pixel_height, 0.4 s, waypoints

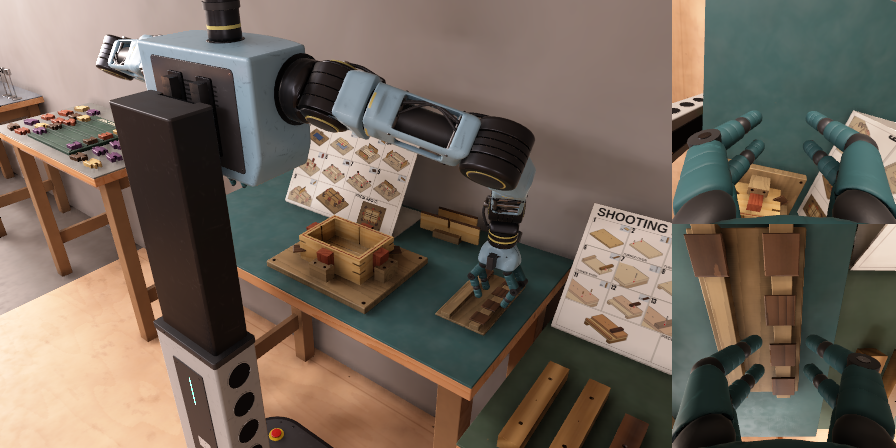R 330 733 968, 0 100 0, 77 0 -64, 44, tips 19 -30 131, 19 30 131, -19 30 131, -19 -31 132. L -291 630 1422, 0 100 0, 42 0 91, 44, tips 19 30 131, 19 -30 131, -19 -30 131, -19 30 131. Base. Camera 781, -2 49 87, 100 4 0

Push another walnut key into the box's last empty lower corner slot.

R493300026500500500499t500499500i500500500m500500500r500499500 L244177151500500500499t500500500i500500500m500500500r500500500 B500500500
